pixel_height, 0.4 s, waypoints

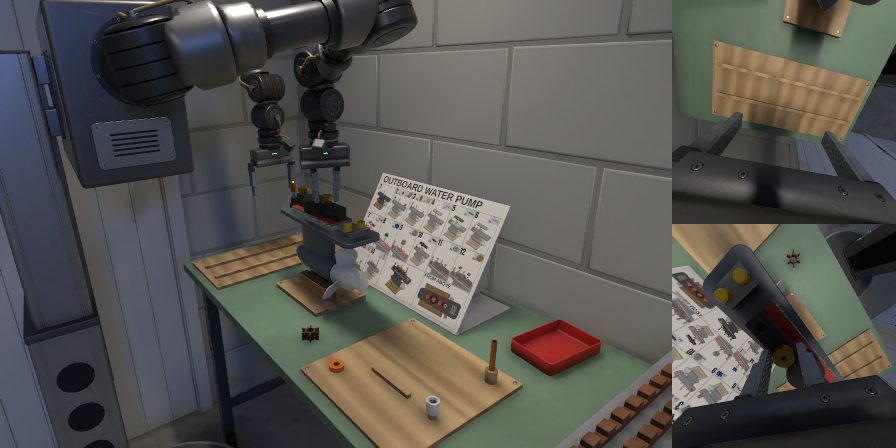R -33 295 1022, 0 100 0, -99 0 -14, 35. L -197 347 1312, 0 100 0, -82 0 -57, 110. Base. Camera 560, -1 34 94, 100 3 0

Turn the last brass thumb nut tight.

R325196264500397500500 L273187213 B500500500
